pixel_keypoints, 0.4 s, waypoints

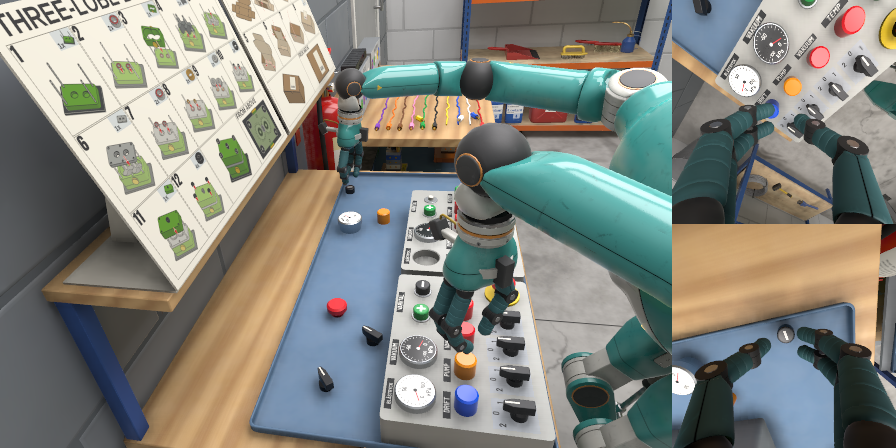R 33 -127 1227, 0 83 56, 36 -52 77, 29, tips 0 -23 145, 12 22 147, -12 23 147. L 171 133 596, 7 84 54, 89 -30 34, 21, tips 0 20 145, 12 -18 147, -12 -19 147. Base. Camera 1435, -8 -84 -54

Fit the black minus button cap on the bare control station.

R513378514509447516515436510t500504500i500494500m500495500 L644542500649647501621668499t500500500i500500500m500500500
